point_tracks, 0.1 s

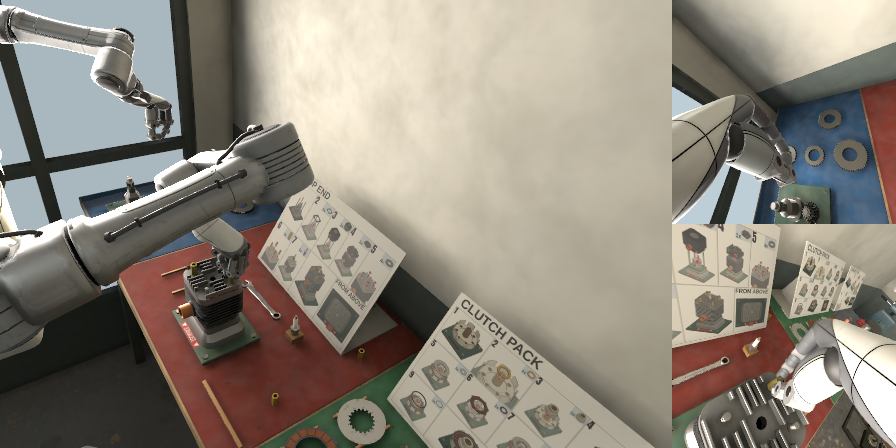R -235 110 1035, -11 81 58, 92 30 -24, 0, tips 17 39 134, 17 61 135, 7 48 72, -11 44 63. L -481 -237 1260, -11 81 58, -40 49 -77, 0, tips 19 -44 122, 19 -57 123, 7 -47 74, -11 -45 65. Base. Camera 1757, 11 -81 -58
0: (229.5, 229.3, 0.966)
1: (226.7, 270.6, 1.038)
2: (234.4, 273.5, 1.033)
3: (0.017, 0.039, 0.134)
4: (0.017, 0.061, 0.135)
5: (0.007, 0.048, 0.072)
6: (-0.011, 0.044, 0.063)
10: (154.1, 93.8, 1.191)
11: (156.7, 137.7, 1.253)
12: (161.7, 135.2, 1.268)
13: (0.019, -0.044, 0.122)
14: (0.019, -0.057, 0.123)
15: (0.007, -0.047, 0.074)
16: (-0.011, -0.045, 0.065)
base: (0.000, 0.000, 0.000)

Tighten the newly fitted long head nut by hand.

0: (229.7, 228.8, 0.967)
1: (228.7, 269.1, 1.042)
2: (233.4, 274.1, 1.031)
3: (0.022, 0.079, 0.112)
4: (0.026, 0.024, 0.113)
5: (0.007, 0.048, 0.069)
6: (-0.011, 0.044, 0.062)
10: (154.1, 93.8, 1.191)
11: (156.7, 137.8, 1.253)
12: (161.7, 135.2, 1.268)
13: (0.020, -0.046, 0.122)
14: (0.020, -0.055, 0.123)
16: (-0.010, -0.045, 0.066)
